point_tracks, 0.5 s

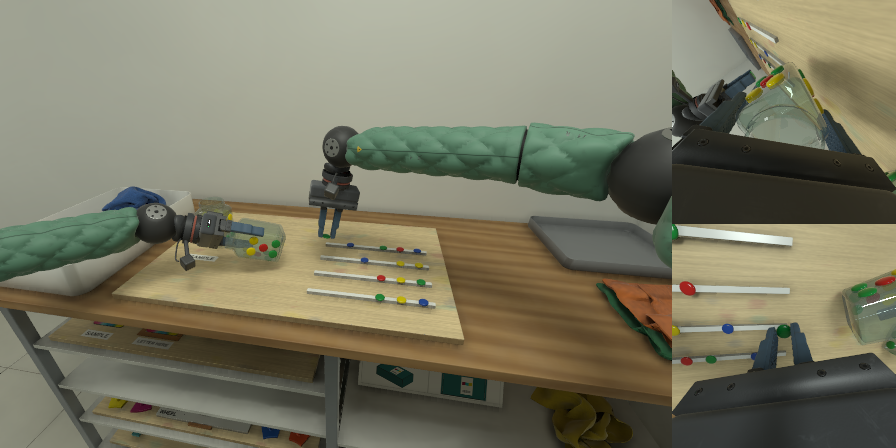R -22 20 741, -17 90 40, -98 -12 -17, 19. L -202 36 738, 89 18 42, -45 33 83, 100. Camera 1264, 0 -89 -45
0: (334.6, 184.6, 0.693)
1: (333.9, 232.0, 0.745)
2: (318.1, 230.3, 0.738)
10: (199.1, 229.3, 0.688)
11: (246.9, 244.2, 0.788)
12: (258.2, 230.0, 0.689)

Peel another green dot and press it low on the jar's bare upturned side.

0: (294.7, 175.1, 0.688)
1: (285.0, 223.0, 0.731)
2: (276.9, 221.6, 0.722)
10: (198.9, 229.3, 0.688)
11: (247.3, 243.5, 0.784)
12: (257.5, 230.5, 0.693)
